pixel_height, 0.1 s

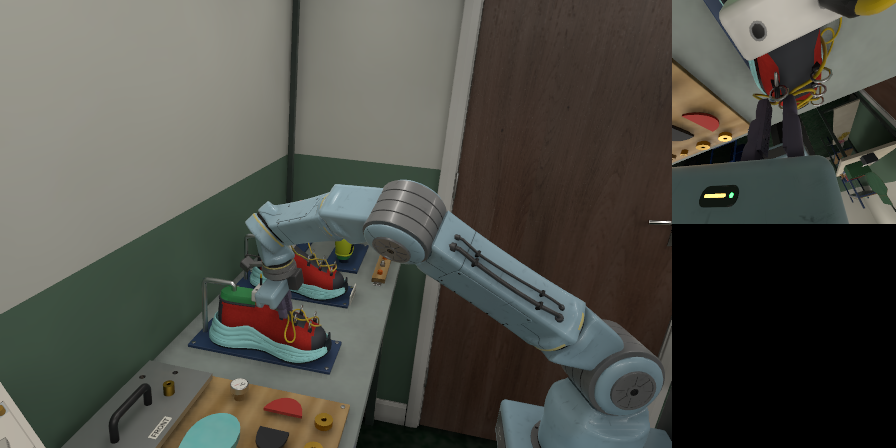R -71 508 899, 17 97 16, 32 -21 92, 14. Camera 630, 2 33 94, 100 -7 0

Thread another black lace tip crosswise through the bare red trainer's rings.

R285301134503500507500
